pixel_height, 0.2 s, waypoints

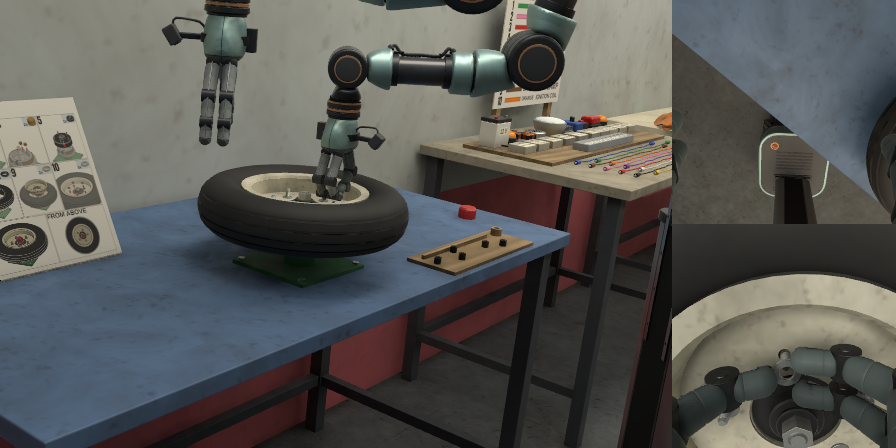R 34 388 1556, 0 100 0, -44 0 -90, 8, tips 0 -13 129, 12 12 131, -12 12 131. L -139 213 1212, 0 100 0, -1 0 100, 126, tips 0 75 145, 12 -74 147, -12 -74 147. Base. Camera 528, 2 27 96, 100 -9 0

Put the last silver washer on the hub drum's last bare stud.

R333201133500500500492t500504497i500497498m500497498 L220124314500500500500 B500500500
